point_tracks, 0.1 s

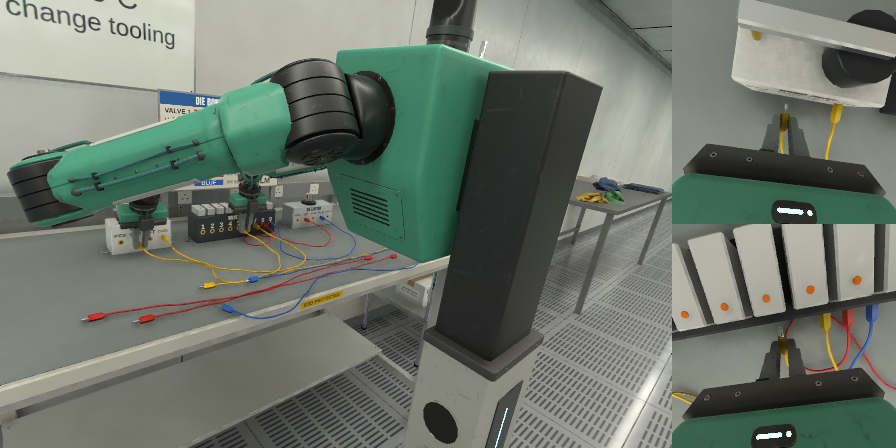R -301 14 1234, -22 88 42, 76 -12 64, 11. L -540 52 1032, -33 79 52, 75 -11 65, 13. Base. Camera 457, 11 -95 -29
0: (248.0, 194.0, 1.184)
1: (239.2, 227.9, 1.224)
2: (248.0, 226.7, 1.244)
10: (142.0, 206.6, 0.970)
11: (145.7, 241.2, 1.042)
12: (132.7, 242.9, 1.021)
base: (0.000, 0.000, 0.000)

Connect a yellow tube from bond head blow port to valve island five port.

0: (246.7, 193.5, 1.190)
1: (240.1, 227.4, 1.232)
2: (245.6, 226.7, 1.245)
10: (140.9, 205.5, 0.972)
11: (142.4, 240.4, 1.040)
12: (134.4, 241.4, 1.028)
